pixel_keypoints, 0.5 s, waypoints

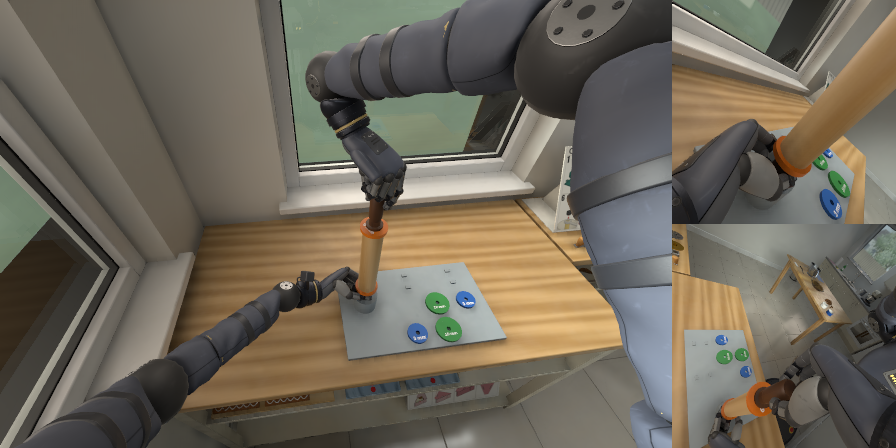R 81 -47 521, 0 71 70, 78 44 -44, 13, tips 16 27 124, 15 65 126, 7 45 63, -10 43 56, -22 42 51. L 87 183 742, 90 43 3, -30 67 -67, 5, tips 16 -32 124, 16 -60 125, 7 -45 63, -10 -43 56, -22 -42 51. Base. Camera 726, 0 -71 -70

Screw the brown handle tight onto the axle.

R550376503529461493554464512t499489500i500511500m500499505r500498504l500498504 L491571501530603504532596497t500485495i502512496m500500500r500500501l500500500 B500500500
